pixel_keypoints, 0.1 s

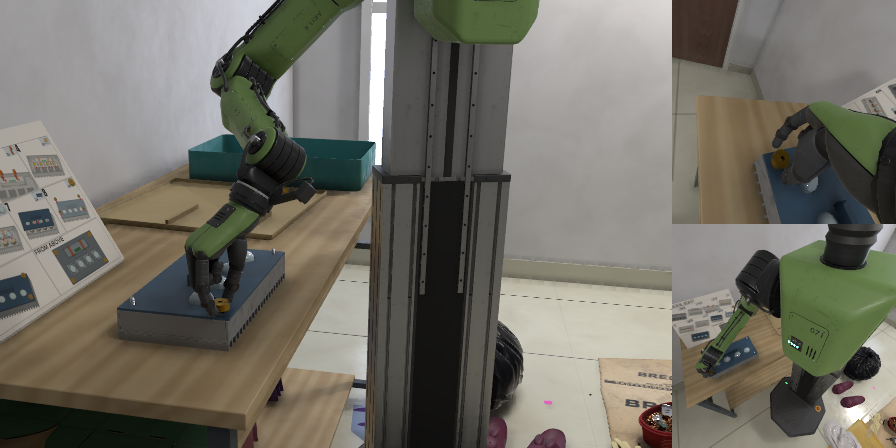R -165 109 999, -1 96 28, -81 15 -57, 11, tips 0 29 125, 30 65 125, 6 45 69, -10 42 62. Base. Camera 461, 2 -96 -28

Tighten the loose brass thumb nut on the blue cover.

R381492500391610497378616503t503509499i498491499m500500499r500500500 B500500500
